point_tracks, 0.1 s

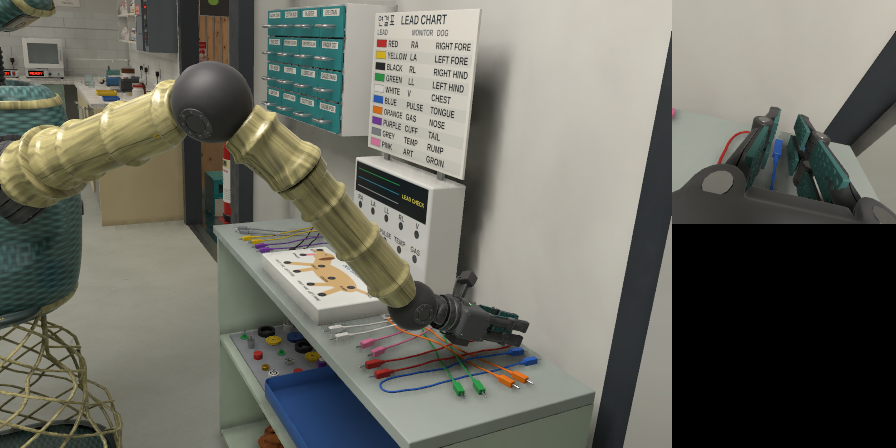R 333 200 1160, 87 25 43, 36 28 -89, 21. Base. Camera 1328, 4 -96 -29
0: (460.8, 316.1, 1.108)
1: (503.3, 323.1, 1.178)
2: (516.6, 332.6, 1.141)
base: (0.000, 0.000, 0.000)

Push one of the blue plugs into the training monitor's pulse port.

0: (462.0, 319.7, 1.106)
1: (503.8, 326.2, 1.177)
2: (517.4, 335.7, 1.141)
